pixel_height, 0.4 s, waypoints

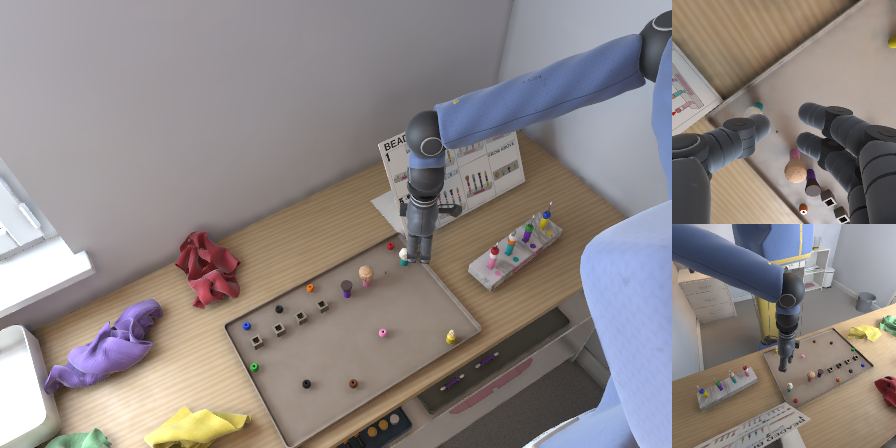R 133 1103 784, 0 100 2, -14 2 -99, 25, tips 0 -24 177, 15 22 178, -15 23 178. Base. Camera 1258, -5 79 61, 100 6 0

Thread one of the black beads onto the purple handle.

R360264129499529500501t500499499i500500500m500500500 B500500500
